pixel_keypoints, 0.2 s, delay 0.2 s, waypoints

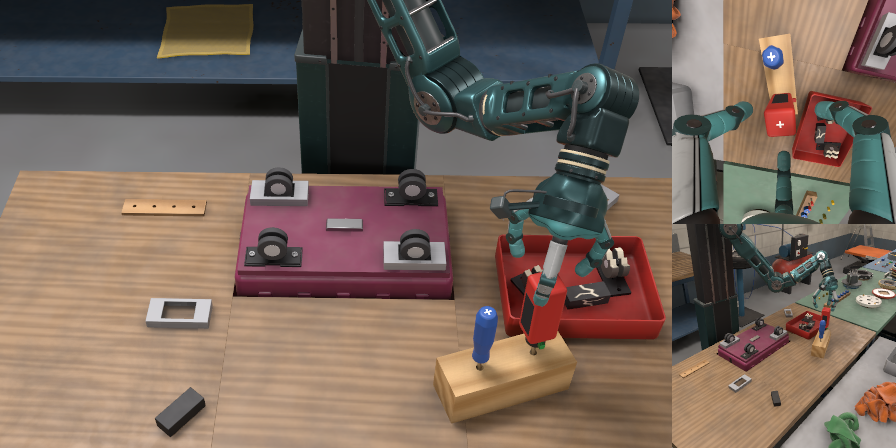R 280 60 1127, -6 73 68, 34 -63 70, 82, tips 0 -50 152, 43 25 153, -42 24 153. Base. Camera 1096, -1 -70 -72

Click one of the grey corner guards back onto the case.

R661413487634560485651483489t500500500i501500499m500500500 B500500500
